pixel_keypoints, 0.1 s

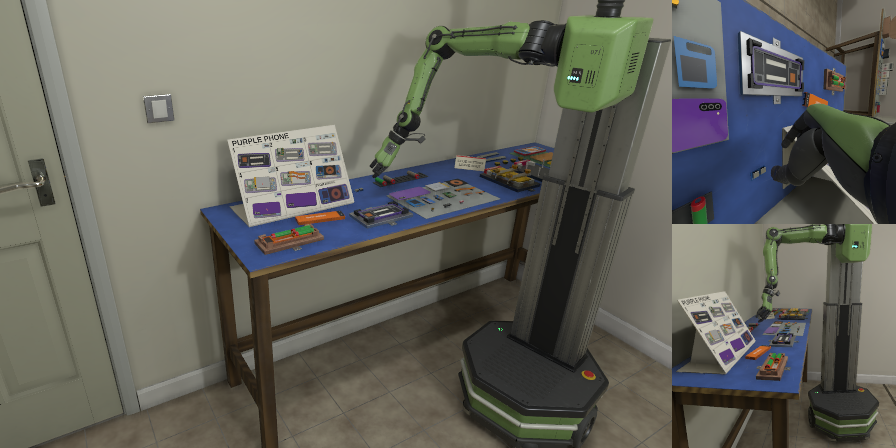R 157 -200 1822, -36 44 82, -43 70 -57, 19, tips 15 23 124, 15 72 126, 6 43 74, -10 40 66. Base. Camera 722, 1 -90 -44

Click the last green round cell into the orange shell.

R554392500542416499539422502t500500500i500499500m500500500r500500500 B462501459
